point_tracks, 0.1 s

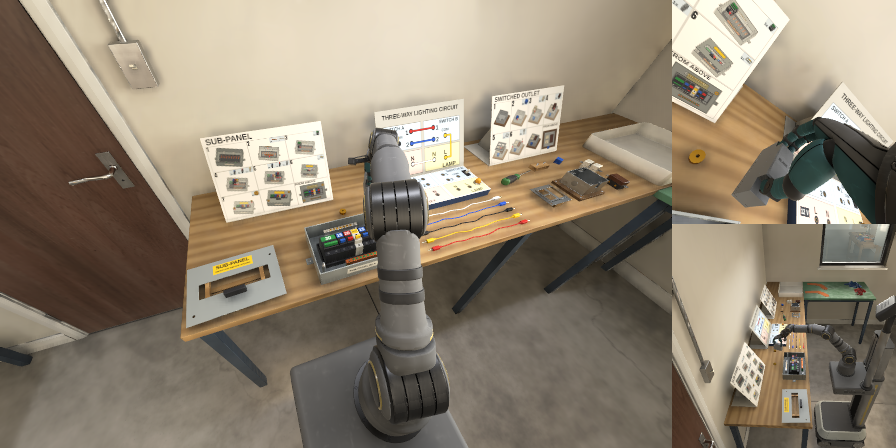R 109 -158 833, 0 67 74, 3 -74 67, 43, tips 12 10 104, 18 66 105, 3 66 105. Base. Camera 681, 0 -68 -74
0: (371.3, 143.7, 0.744)
1: (367.9, 182.0, 0.812)
2: (366.8, 170.5, 0.854)
3: (0.012, 0.010, 0.104)
4: (0.018, 0.066, 0.105)
5: (0.003, 0.066, 0.105)
base: (0.000, 0.000, 0.000)

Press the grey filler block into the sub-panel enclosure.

0: (379.2, 155.6, 0.699)
1: (376.4, 193.6, 0.771)
2: (372.1, 184.0, 0.803)
3: (0.013, 0.027, 0.102)
4: (0.018, 0.056, 0.104)
5: (0.003, 0.059, 0.104)
